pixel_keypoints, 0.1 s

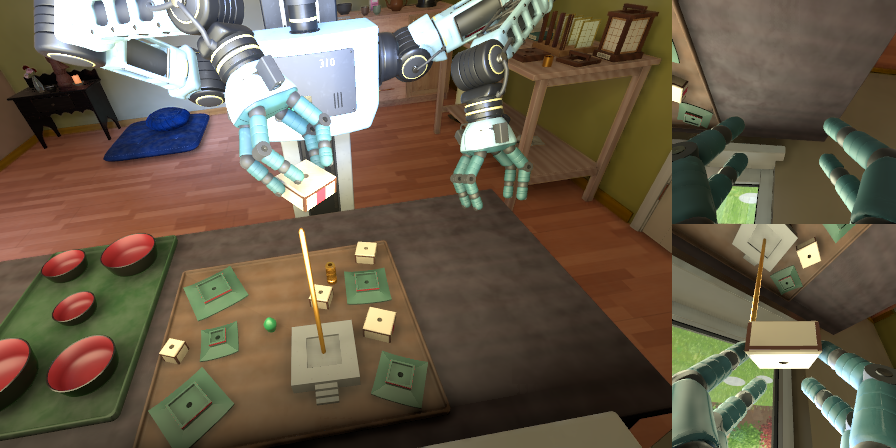R -41 -69 444, 51 85 14, 69 -49 53, 51, tips 19 -34 131, 19 34 131, -19 24 130, -19 -24 130. L 279 -49 628, 19 97 18, 97 -21 14, 67, tips 19 42 131, 19 -42 131, -19 -42 131, -19 41 131. Base. Camera 567, -8 -78 -62

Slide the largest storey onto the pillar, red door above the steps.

R416304447440459445481432418t500505499i500492499m500503500r500499500 L647355500677450500633465500t500500500i500500500m500500500r500500500 B500500500
